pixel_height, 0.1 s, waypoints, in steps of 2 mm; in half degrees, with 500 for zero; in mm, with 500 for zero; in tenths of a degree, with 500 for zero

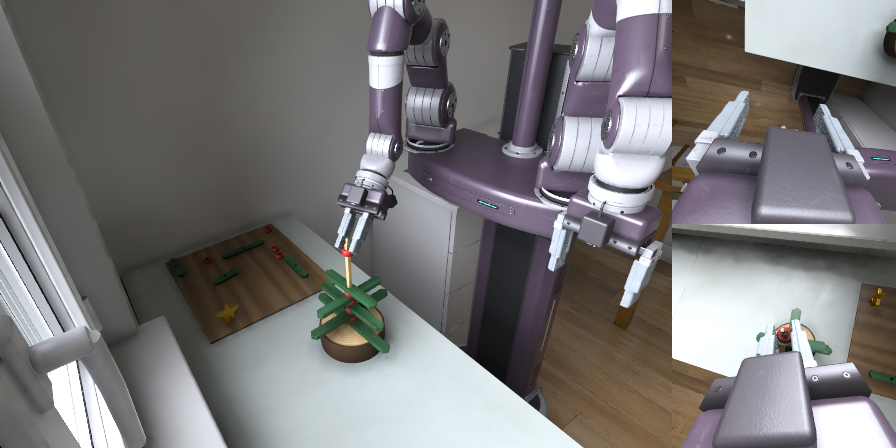R -7 489 715, -39 70 -60, -84 0 55, 23. L 343 409 485, 0 100 0, -58 0 82, 94. Base. Camera 1529, -3 52 85, 100 6 0

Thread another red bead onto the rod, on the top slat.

R348268490500500499491 L591276560500501500500 B500500500
